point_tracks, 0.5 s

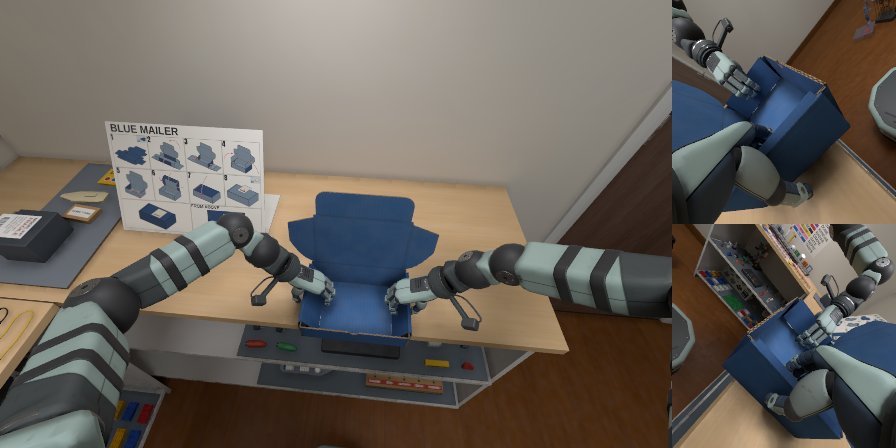R 152 196 697, -4 66 75, -99 -13 6, 19, tips 12 25 104, 18 56 105, 3 57 105, -10 57 101. L -58 183 740, -4 66 75, -100 -6 0, 53, tips 13 -7 104, 17 -72 105, 3 -73 105, -10 -73 102. Base. Head 6 49. Camera 1512, 0 -66 -75
0: (414.9, 282.5, 0.607)
1: (410.9, 311.3, 0.695)
2: (393.7, 308.7, 0.698)
3: (0.012, 0.025, 0.104)
4: (0.018, 0.056, 0.105)
5: (0.003, 0.057, 0.105)
6: (-0.010, 0.057, 0.101)
10: (309.5, 272.5, 0.650)
11: (295.7, 298.5, 0.740)
12: (326.1, 300.3, 0.740)
13: (0.013, -0.007, 0.104)
14: (0.017, -0.072, 0.105)
15: (0.003, -0.073, 0.105)
16: (-0.010, -0.073, 0.102)
base: (0.000, 0.000, 0.000)
head: (0.105, 0.847)

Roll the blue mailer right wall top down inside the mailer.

0: (417.3, 280.0, 0.605)
1: (408.1, 308.8, 0.694)
2: (398.3, 307.2, 0.695)
3: (0.015, 0.050, 0.094)
4: (0.017, 0.038, 0.099)
5: (0.004, 0.046, 0.102)
6: (-0.010, 0.050, 0.100)
10: (310.0, 274.8, 0.656)
11: (294.3, 300.5, 0.745)
12: (325.7, 302.6, 0.746)
14: (0.018, -0.072, 0.105)
15: (0.002, -0.079, 0.108)
16: (-0.011, -0.071, 0.102)
